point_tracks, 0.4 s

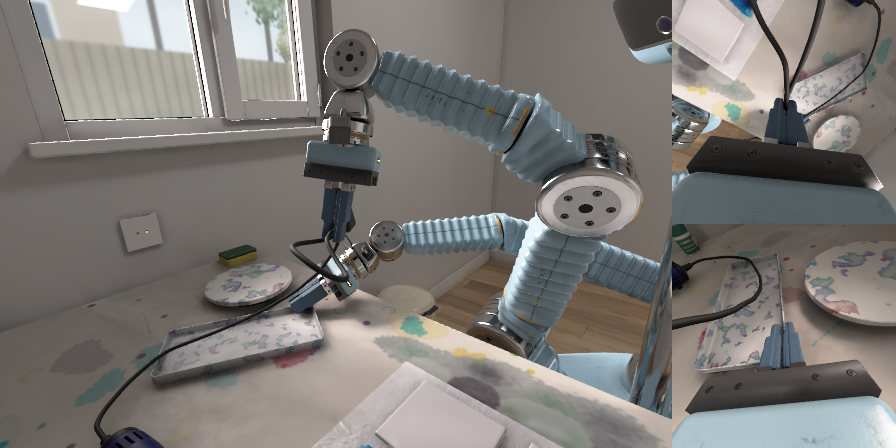R -78 160 637, -83 56 -9, -27 -25 93, 6. L -3 12 455, -13 98 17, -94 -17 28, 6. Camera 348, -7 -96 -28
0: (345.4, 268.6, 0.647)
1: (297.4, 305.6, 0.625)
2: (295.4, 299.4, 0.649)
10: (344.3, 146.3, 0.435)
11: (324.7, 229.5, 0.459)
12: (341.4, 232.7, 0.452)

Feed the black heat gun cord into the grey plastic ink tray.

0: (345.3, 269.9, 0.648)
1: (297.5, 307.3, 0.625)
2: (295.5, 300.8, 0.650)
10: (341.2, 149.6, 0.434)
11: (325.0, 232.7, 0.462)
12: (339.8, 236.1, 0.450)
